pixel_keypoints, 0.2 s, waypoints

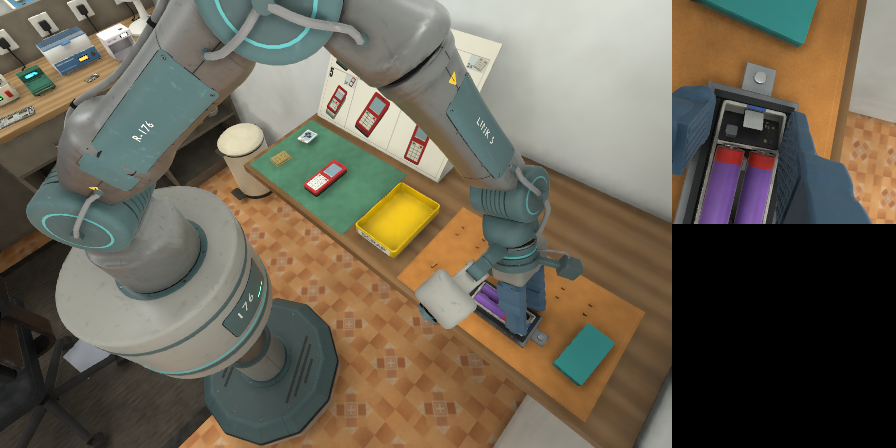R 305 166 570, 29 85 44, -75 49 -44, 46. Base. Camera 627, -11 -57 -81

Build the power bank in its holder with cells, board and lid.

R675563499688631498670663502 B500500500
